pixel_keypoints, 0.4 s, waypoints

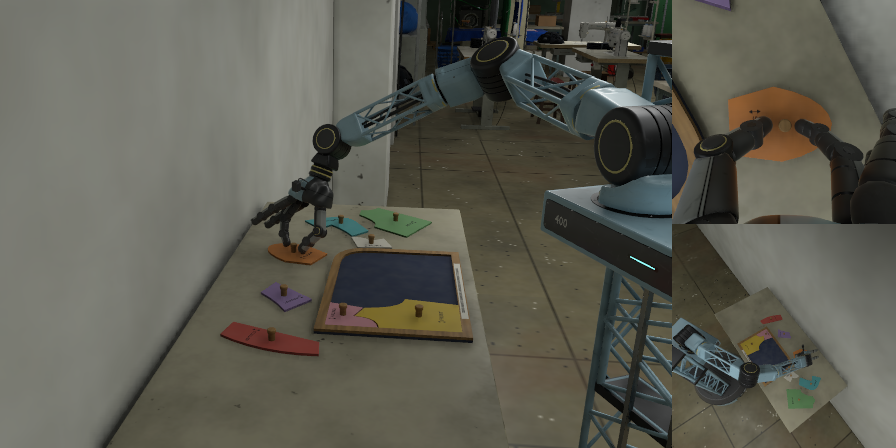R -106 46 1797, -35 94 3, -79 -31 52, 29, tips 0 -28 176, 30 125 157, 0 25 178, -30 125 156. Camera 681, 1 -94 -34

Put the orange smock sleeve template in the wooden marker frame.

R475461500464528502454521499t500506500m500495500r500500500
